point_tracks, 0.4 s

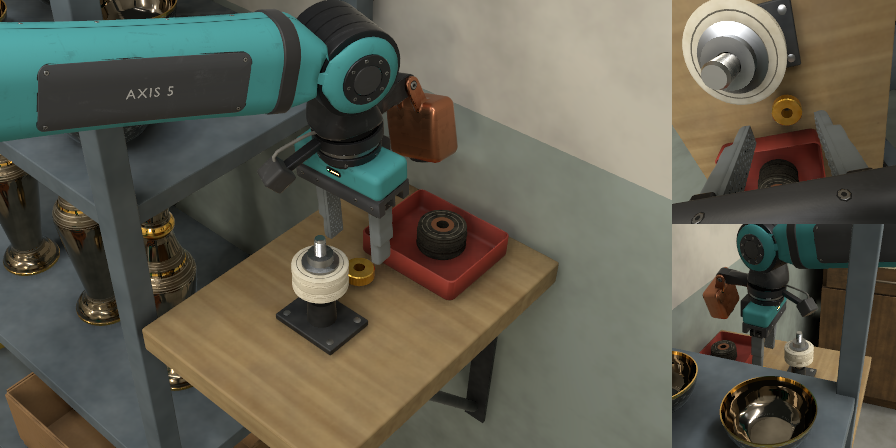R 22 14 986, 8 73 68, -74 -41 53, 56. Camera 708, -1 -77 -64
0: (348.0, 147.4, 0.905)
1: (383.1, 251.6, 0.966)
2: (329.3, 221.9, 1.006)

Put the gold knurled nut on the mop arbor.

0: (360.6, 150.7, 0.923)
1: (387.6, 257.0, 0.981)
2: (332.9, 227.9, 1.019)
